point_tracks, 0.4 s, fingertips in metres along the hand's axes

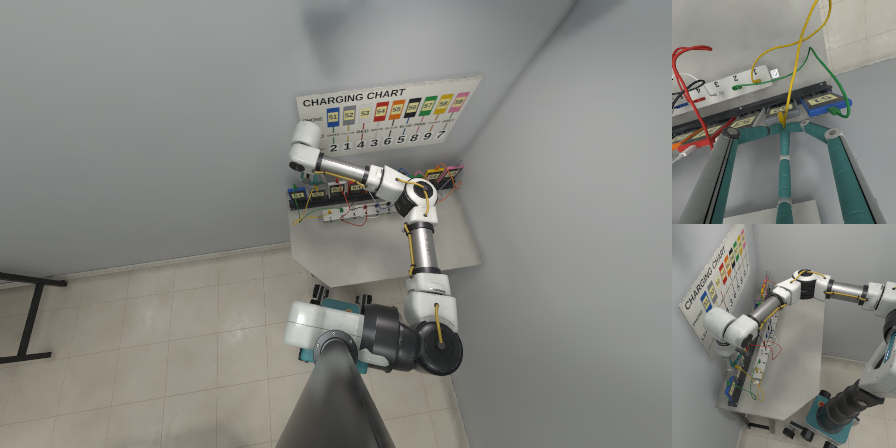R -85 -171 1023, 1 29 96, -79 -59 19, 0, tips 0 -6 200, 6 4 201, -2 3 200. Base. Camera 1078, 0 -36 -93
0: (311.3, 166.2, 0.909)
1: (316.1, 182.6, 1.021)
2: (312.3, 179.9, 1.025)
3 thumb: (0.000, -0.006, 0.200)
4 index: (0.006, 0.004, 0.201)
5 middle: (-0.002, 0.003, 0.200)
base: (0.000, 0.000, 0.000)

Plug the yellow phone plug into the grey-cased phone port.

0: (311.3, 165.4, 0.908)
1: (316.9, 182.2, 1.020)
2: (311.4, 178.7, 1.025)
3 thumb: (0.000, 0.007, 0.195)
4 index: (-0.011, -0.006, 0.194)
5 middle: (0.011, -0.006, 0.194)
